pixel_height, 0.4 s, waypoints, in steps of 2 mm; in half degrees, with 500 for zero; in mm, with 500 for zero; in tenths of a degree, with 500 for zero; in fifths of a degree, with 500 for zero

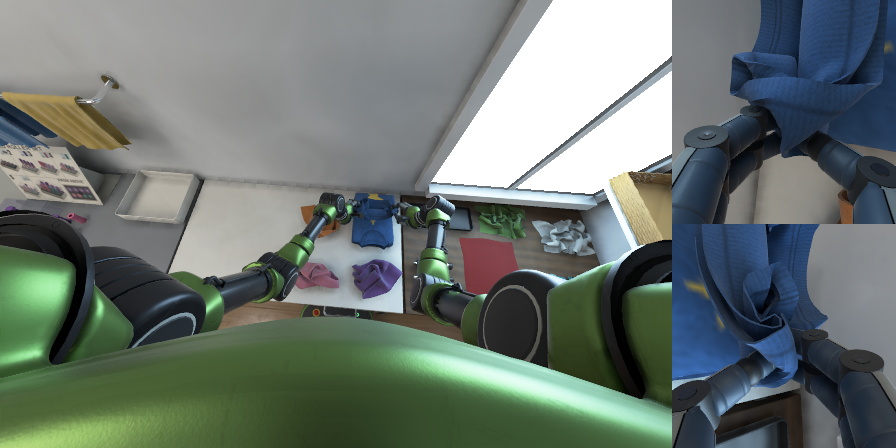R 264 893 467, -45 62 64, 3 -71 70, 0, tips 0 -10 144, 12 3 147, -12 3 146. L 94 906 486, 50 63 60, -3 71 -71, 0, tips 0 11 145, 12 -2 146, -12 -4 146. Base. Head 3 66. Camera 1820, 0 91 41, 100 0 0

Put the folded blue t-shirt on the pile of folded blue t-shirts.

R393219447504497502501t500522488i500480489m500482490 L355216443504503497500t500475486i500518489m500518490 B500500500
